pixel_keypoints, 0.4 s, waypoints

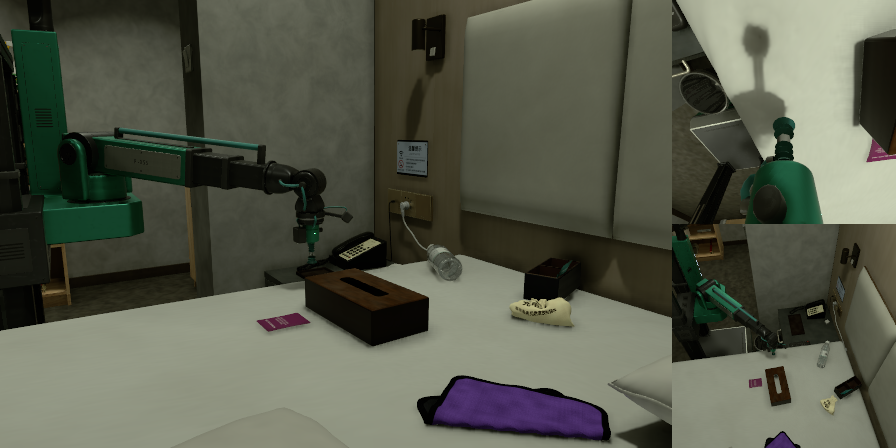R -59 93 1254, 2 98 19, 47 16 -87, 40. Camera 1007, -1 -98 -18

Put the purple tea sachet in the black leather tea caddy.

R451493374447570378459580372
